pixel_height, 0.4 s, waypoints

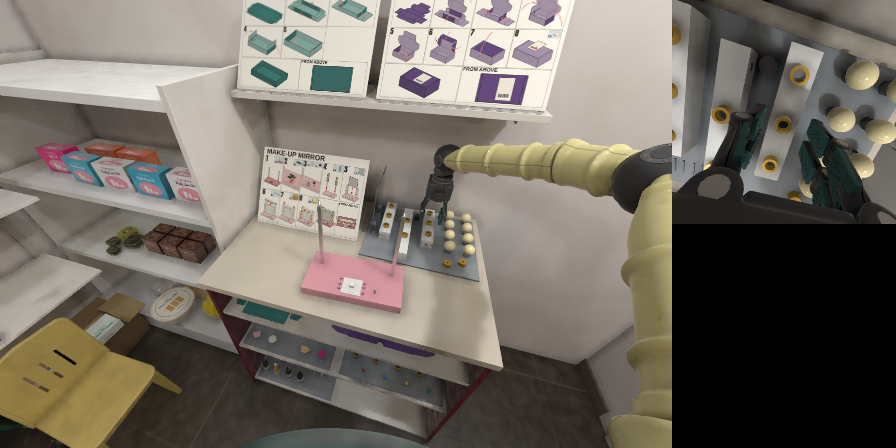R 356 593 779, 0 100 0, 95 0 -30, 52. Base. Camera 676, 0 63 78, 100 0 0

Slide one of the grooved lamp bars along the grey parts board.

R427224039 B500500500
